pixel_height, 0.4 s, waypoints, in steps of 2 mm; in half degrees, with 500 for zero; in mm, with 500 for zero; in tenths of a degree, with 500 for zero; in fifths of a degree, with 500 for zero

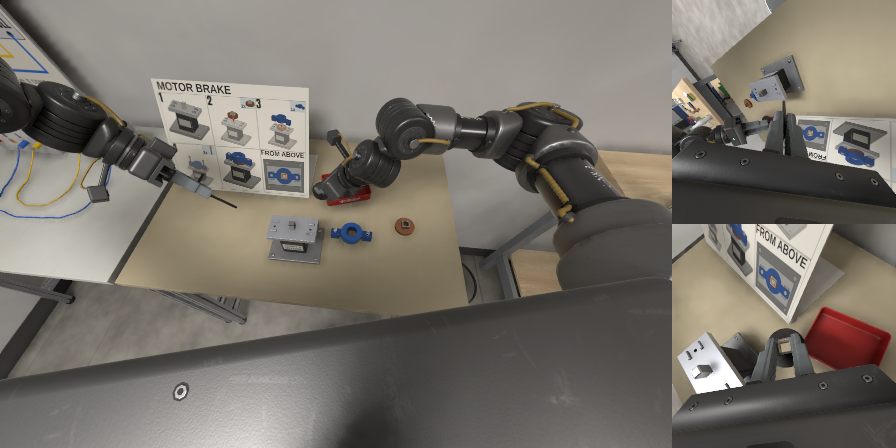R -34 486 407, -51 76 39, 62 0 79, 21. L -272 388 312, 60 80 0, -60 45 66, 5. Base. Head -8 59. Camera 1466, 0 86 51, 100 0 0

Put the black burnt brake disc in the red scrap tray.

R342174469500549500480 L203190539500500500495 B500500500
